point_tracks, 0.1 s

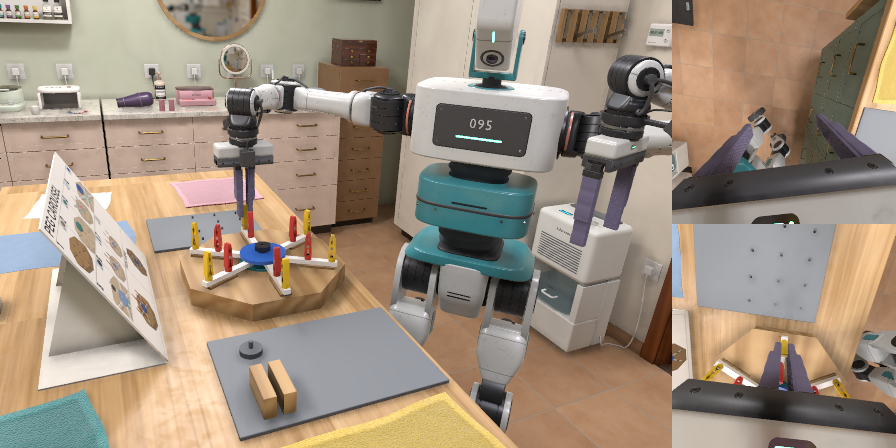R -219 -32 1252, -4 92 38, 91 -12 39, 11. L 452 10 906, -5 92 38, -76 21 -61, 115. Base. Camera 1442, 5 -92 -38
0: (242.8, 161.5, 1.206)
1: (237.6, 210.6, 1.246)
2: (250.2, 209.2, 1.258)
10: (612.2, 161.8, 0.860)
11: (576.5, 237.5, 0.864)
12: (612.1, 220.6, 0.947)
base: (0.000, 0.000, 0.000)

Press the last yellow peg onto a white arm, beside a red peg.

0: (242.7, 161.5, 1.206)
1: (234.5, 210.9, 1.243)
2: (253.2, 208.9, 1.261)
10: (612.2, 161.9, 0.860)
11: (576.5, 237.7, 0.864)
12: (612.1, 220.7, 0.947)
